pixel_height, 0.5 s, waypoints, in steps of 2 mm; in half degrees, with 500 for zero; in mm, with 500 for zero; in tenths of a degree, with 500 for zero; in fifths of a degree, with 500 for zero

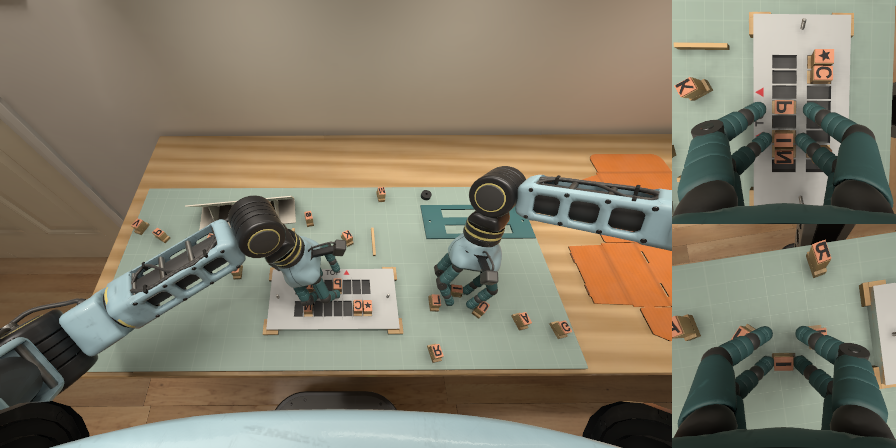R 236 583 212, -6 91 -42, -99 -1 14, 22, tips 19 -19 131, 19 19 131, -19 18 131, -19 -19 131. L -19 576 235, 42 91 0, 0 0 -100, 36, tips 19 27 131, 19 -26 131, -19 -21 130, -19 21 129. Base. Head 0 57. Camera 1429, 0 84 54, 100 0 0

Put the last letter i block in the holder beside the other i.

R460291430500499499478t500512496i500483494m500481492r500518493 L326273441500500500501t500500500i500499500m500494501r500506502 B500500500
